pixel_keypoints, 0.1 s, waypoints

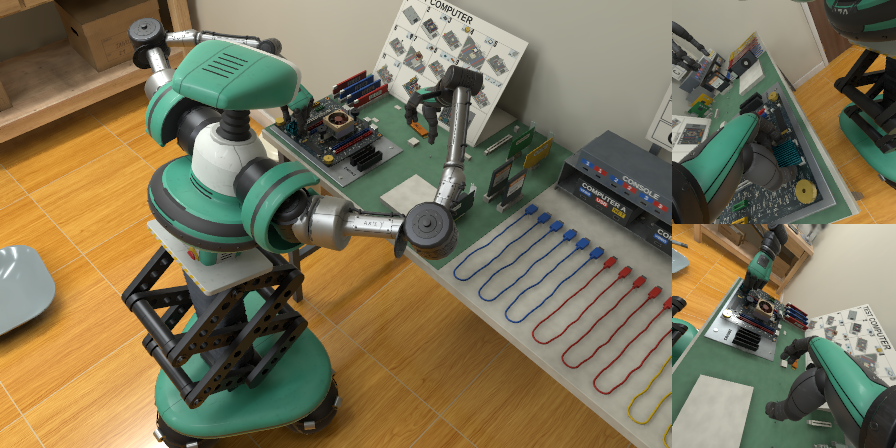R 204 -227 1467, 1 67 74, -44 -66 61, 70, tips 15 4 124, 23 89 125, 7 89 125, -10 41 67, -21 39 60. L -114 -266 1703, 1 70 72, -67 -53 52, 18, tips 15 -23 124, 15 -67 125, 6 -46 63, -10 -43 56, -22 -42 51. Base. Camera 1964, -1 -67 -74

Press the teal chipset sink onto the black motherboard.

R590294500595374499573339502t500499500i500501500m500501500r500500499l499500500 L455306506456357503460363508t503464487i506532487m500500500r500501500l501501501 B500500500
